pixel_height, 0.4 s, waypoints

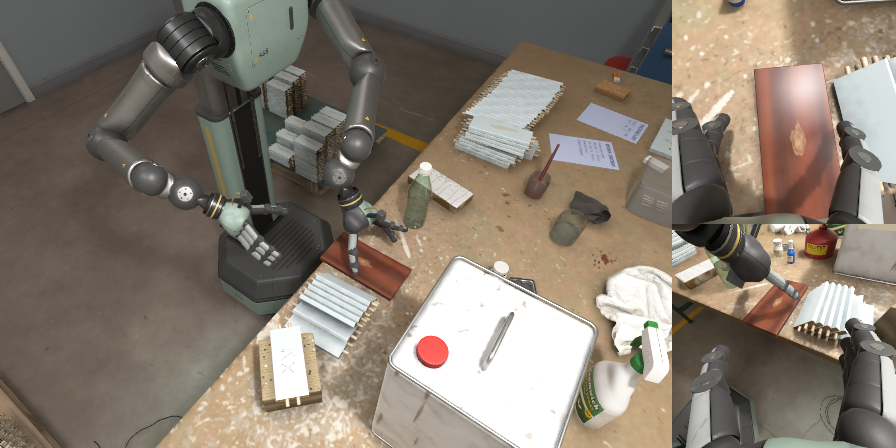R -136 808 659, 86 51 -9, -10 0 -100, 126, tips 0 -75 145, 23 76 146, 0 74 147, -23 76 146. L 109 885 659, 42 82 -40, -71 2 -70, 126, tips 0 73 145, 23 -101 131, 0 -71 147, -23 -103 129. Camera 938, 1 76 65, 100 -1 0

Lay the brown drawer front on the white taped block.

R277233129t500500500i500499501m500499500r500499501 L372252050500501500500t500500500i500498498m500500500r500500500
